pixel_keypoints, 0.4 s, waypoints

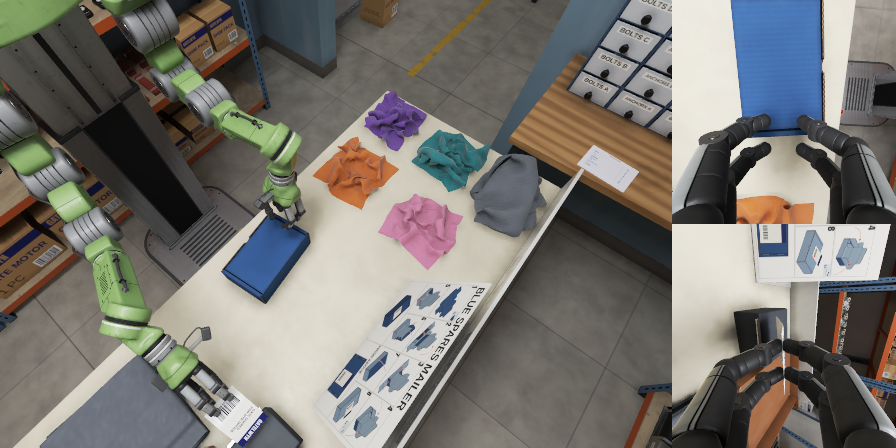R -238 368 766, 67 72 18, 37 -11 -92, 0, tips 19 -7 145, 18 5 146, -18 6 146, -18 -6 146. L -144 -21 998, -10 59 80, -79 -53 29, 28, tips 18 22 147, 18 -23 147, -18 -23 147, -18 23 147. Base. Camera 1806, -2 -45 -89

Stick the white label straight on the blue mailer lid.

R351631555392685553392688554t500504498i500491496m500490495r500510496 L445442501442483497450491504t500490499i500512498m500512498r500488498 B500500500
